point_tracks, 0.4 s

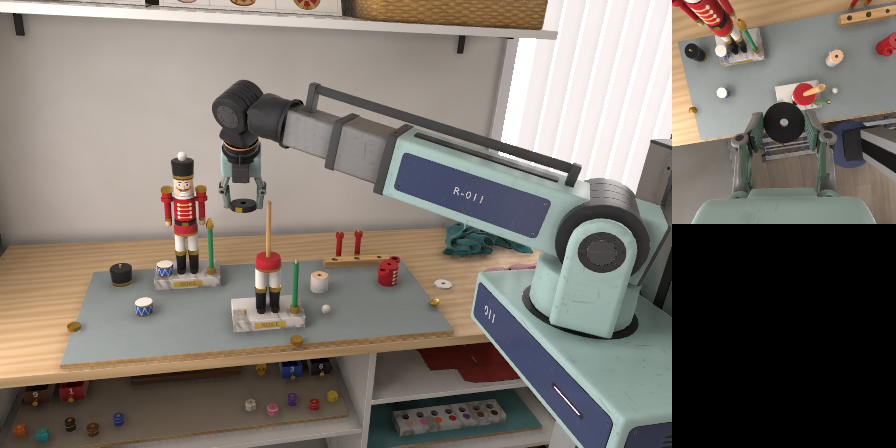R -187 -48 1090, -10 67 74, 99 1 12, 52. Base. Camera 705, 6 -92 -38
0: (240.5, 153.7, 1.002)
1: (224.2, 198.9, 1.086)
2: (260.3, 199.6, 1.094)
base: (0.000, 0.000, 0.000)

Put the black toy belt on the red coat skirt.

0: (280.8, 138.4, 1.014)
1: (255.9, 186.4, 1.083)
2: (284.7, 183.4, 1.111)
